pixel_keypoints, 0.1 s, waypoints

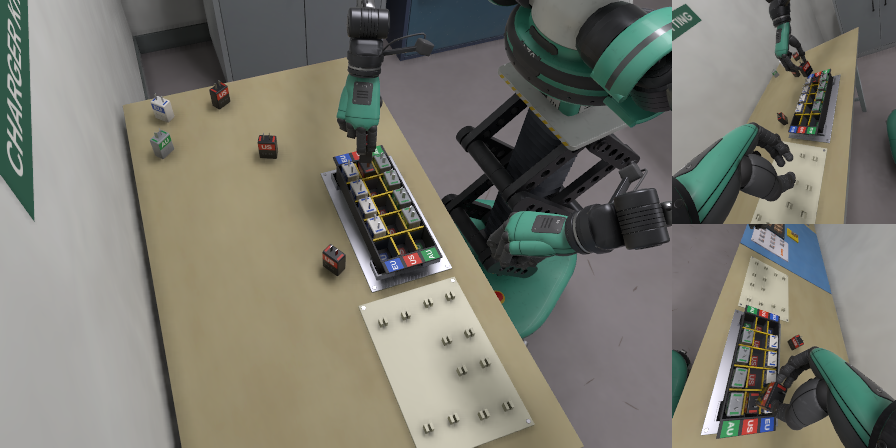R 62 -168 1102, 3 42 91, -13 90 -41, 24, tips 15 27 124, 23 65 125, 7 66 125, -10 42 56, -22 42 50. L 283 54 888, -4 58 81, 88 40 -24, 13, tips 15 -33 124, 24 -61 126, 6 -61 125, -10 -41 66, -22 -39 60. Base. Camera 1751, 0 -59 -80

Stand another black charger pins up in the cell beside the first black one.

R546338496539384494541403499t501512497i500495499m500496499r500499501l500500500 L703482500689557500666542501m500500500r500500500l500500500
